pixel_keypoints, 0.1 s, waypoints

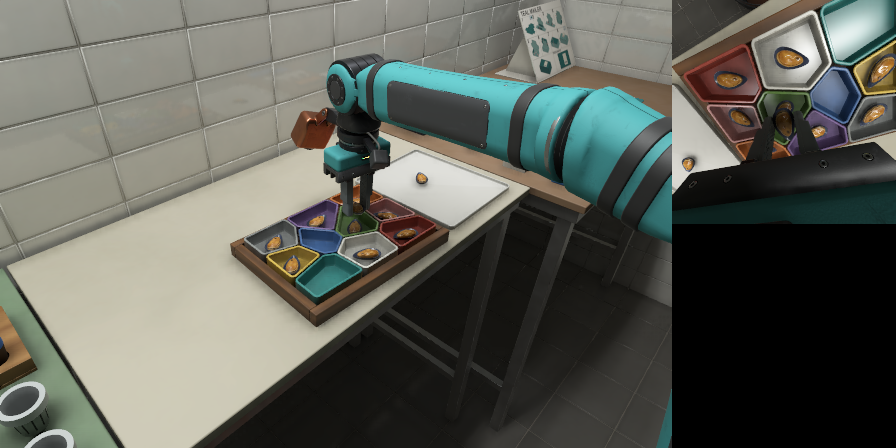R 37 -35 858, 1 82 57, -83 32 -46, 28. Camera 539, 0 -82 -57

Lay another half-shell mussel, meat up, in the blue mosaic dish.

R492402462500487465483499463
